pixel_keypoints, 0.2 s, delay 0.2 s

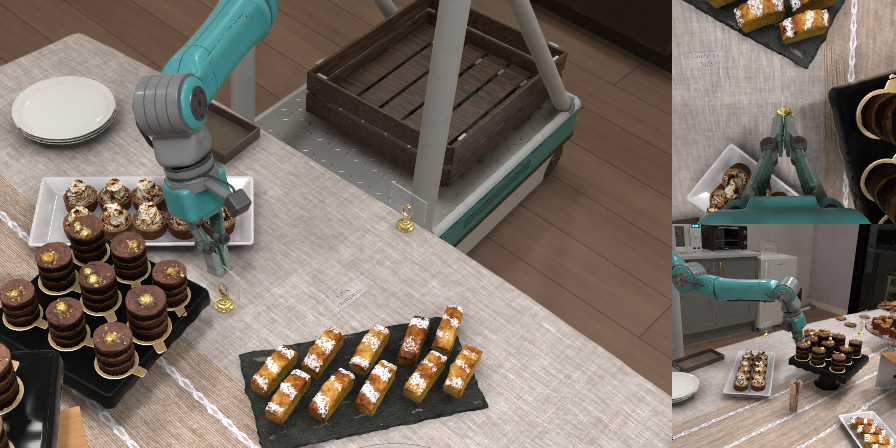R -156 52 1355, 19 85 49, -70 47 -54, 1. Camera 1828, 5 -71 -70

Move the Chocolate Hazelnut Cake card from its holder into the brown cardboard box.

R358424491386537491378546492
